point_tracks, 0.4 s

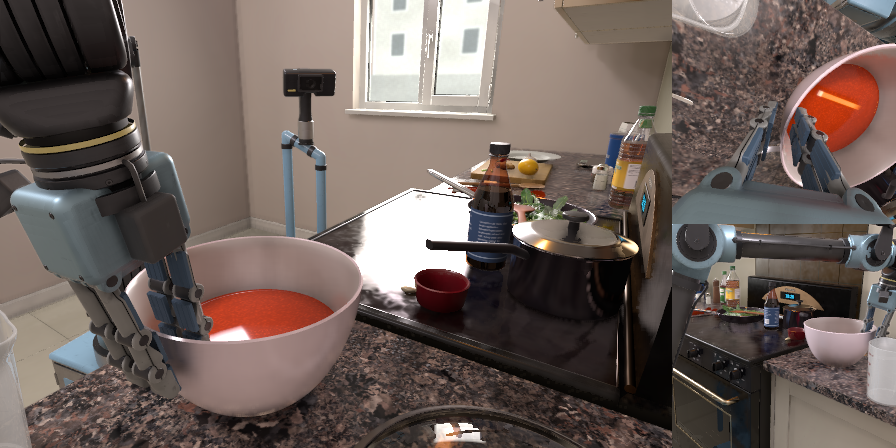R -139 104 335, 9 87 48, 43 -47 77, 27. Camera 320, 0 -95 -32
0: (114.9, 221.8, 0.277)
1: (142.7, 370.9, 0.317)
2: (186.1, 329.9, 0.354)

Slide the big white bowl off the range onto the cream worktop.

0: (104.8, 190.9, 0.267)
1: (134.2, 348.9, 0.307)
2: (179.9, 309.1, 0.343)
